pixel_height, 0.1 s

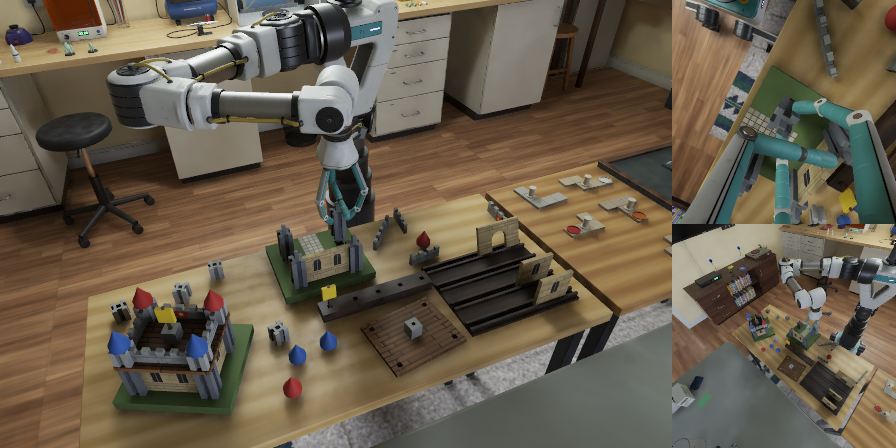R -20 620 834, -3 100 7, 36 7 -93, 49, tips 0 53 154, 18 8 202, -19 8 202. Base. Camera 720, -2 61 79, 100 4 0

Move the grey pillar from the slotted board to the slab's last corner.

R337215097500500500485t500499500i491498498m509498498
